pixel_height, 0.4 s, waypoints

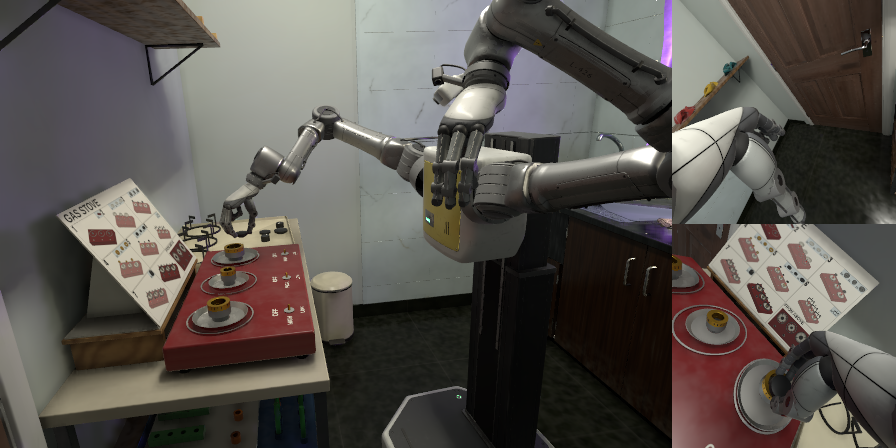R -307 370 1214, 0 100 1, -91 1 -42, 31, tips 15 27 134, 26 73 135, 7 75 135, -12 46 60. L 171 128 590, 0 100 0, 53 0 85, 104, tips 9 10 133, 25 -112 135, 6 -113 135, -11 -113 131. Base. Camera 535, -1 28 96, 100 4 0

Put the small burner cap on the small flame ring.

R226244174499483500485t499514496i499492498m499494498r500500500 L456187406500500500500 B500500500
